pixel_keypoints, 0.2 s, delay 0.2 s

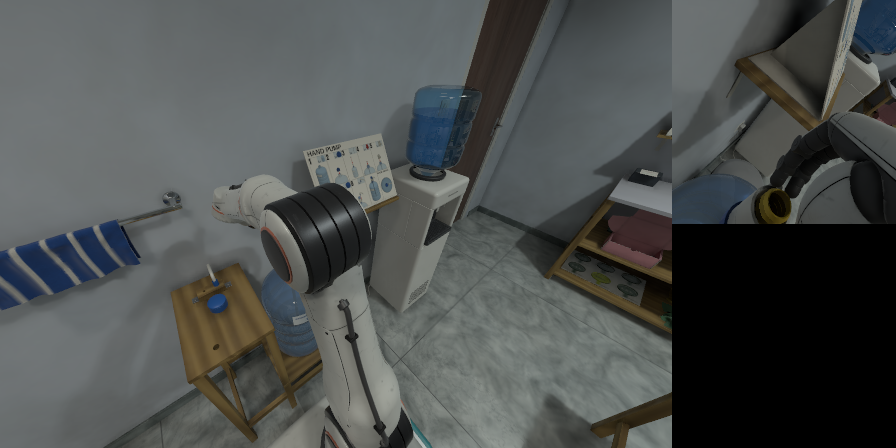R -184 85 818, 2 79 61, 71 -44 55, 42, tips 21 35 177, 34 99 178, 9 98 178, -14 59 83, -31 57 75. Base. Camera 698, 0 -80 -60

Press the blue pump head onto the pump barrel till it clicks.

R442486483440535480457520488t500497500i500503499m500503500r500498509l500499507 B500500500
